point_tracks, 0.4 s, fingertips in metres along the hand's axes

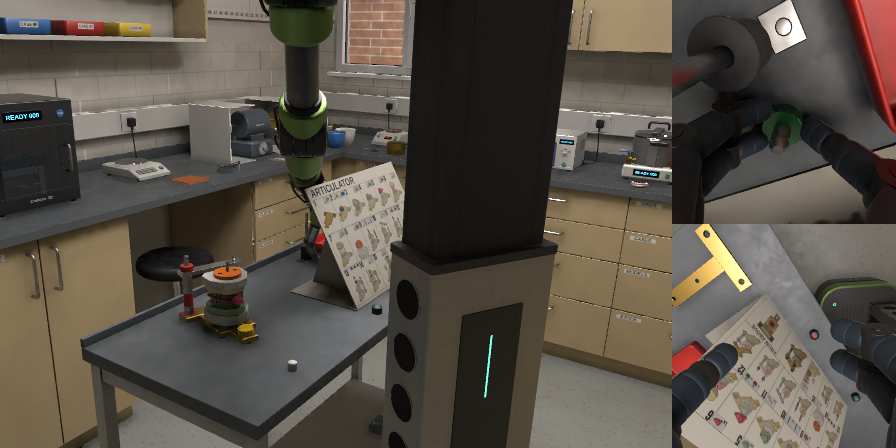R 331 -207 1591, -2 96 29, 48 27 -84, 61, tips 0 -40 146, 12 39 147, -12 38 147. L -37 87 1667, -9 96 26, 89 -3 45, 18, tips 0 19 145, 12 -16 146, -12 -17 146. Base. Camera 590, 2 -96 -29
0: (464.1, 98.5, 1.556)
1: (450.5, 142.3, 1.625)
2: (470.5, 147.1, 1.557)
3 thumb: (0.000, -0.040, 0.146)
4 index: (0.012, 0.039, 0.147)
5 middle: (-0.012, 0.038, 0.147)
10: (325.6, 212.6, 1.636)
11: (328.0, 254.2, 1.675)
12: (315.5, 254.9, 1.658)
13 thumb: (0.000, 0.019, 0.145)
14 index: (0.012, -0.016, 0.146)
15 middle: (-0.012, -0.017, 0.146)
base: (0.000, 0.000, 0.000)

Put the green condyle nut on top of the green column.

0: (464.2, 98.4, 1.555)
1: (450.6, 142.2, 1.625)
2: (470.8, 147.1, 1.556)
5 middle: (-0.012, 0.039, 0.147)
10: (311.2, 191.0, 1.602)
11: (312.9, 234.0, 1.638)
12: (305.0, 234.6, 1.627)
13 thumb: (0.000, 0.014, 0.144)
14 index: (0.012, -0.013, 0.145)
15 middle: (-0.012, -0.013, 0.145)
